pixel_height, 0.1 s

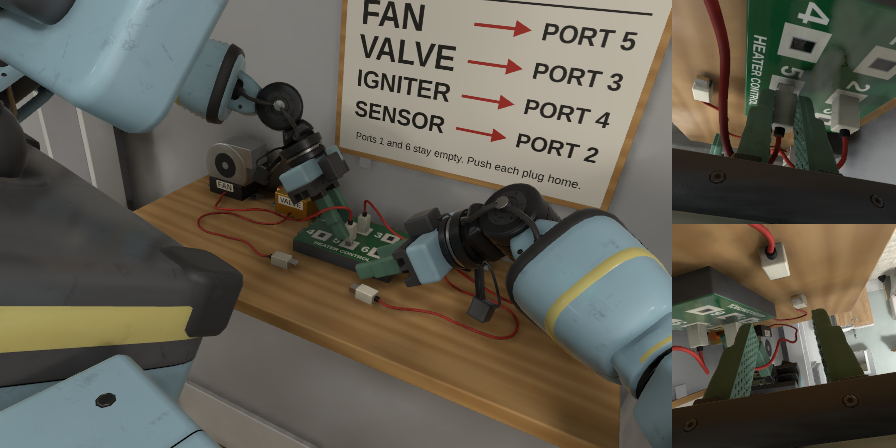R 74 366 552, -66 57 48, -58 0 -81, 44. L 33 382 667, 51 82 -27, 47 0 88, 17. Base. Camera 433, 2 49 87, 100 -5 0

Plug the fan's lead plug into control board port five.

R376260066 L343235037500500501483 B500500500
